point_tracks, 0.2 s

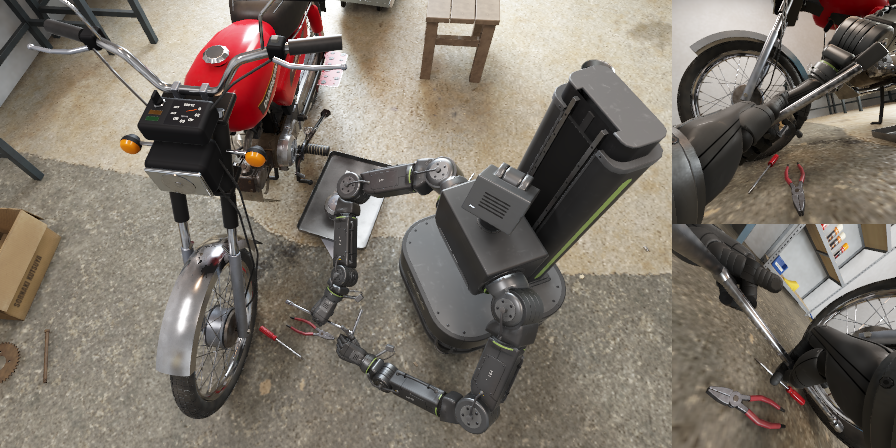R -49 342 1443, -19 63 75, -54 57 -62, 0, tips 11 45 97, 18 21 93, 5 37 47, -9 36 47, -19 35 43. L 21 372 1421, -39 -36 85, 78 36 51, 0, tips 53 -81 66, 19 -40 56, 4 -40 52, -10 -38 47, -24 -38 44. Base. Camera 1551, -7 -47 -88
0: (326.9, 306.4, 1.353)
1: (322.3, 321.3, 1.449)
2: (318.9, 325.5, 1.437)
3: (0.011, 0.045, 0.097)
4: (0.018, 0.021, 0.093)
5: (0.005, 0.037, 0.047)
6: (-0.009, 0.036, 0.047)
7: (-0.019, 0.035, 0.043)
10: (356.7, 356.1, 1.319)
11: (343.5, 334.4, 1.426)
12: (338.9, 333.1, 1.416)
13: (0.053, -0.081, 0.066)
14: (0.019, -0.040, 0.056)
15: (0.004, -0.040, 0.052)
16: (-0.010, -0.038, 0.047)
17: (-0.024, -0.038, 0.044)
base: (0.000, 0.000, 0.000)

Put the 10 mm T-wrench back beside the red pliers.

0: (317.6, 300.2, 1.393)
1: (317.8, 314.0, 1.493)
2: (315.0, 318.6, 1.481)
3: (0.019, 0.075, 0.074)
4: (0.023, 0.002, 0.073)
5: (0.006, 0.038, 0.052)
7: (-0.018, 0.035, 0.044)
10: (352.0, 341.1, 1.352)
11: (338.0, 326.8, 1.463)
12: (333.5, 325.0, 1.453)
13: (0.054, -0.080, 0.067)
14: (0.019, -0.040, 0.052)
15: (0.004, -0.042, 0.049)
16: (-0.010, -0.039, 0.045)
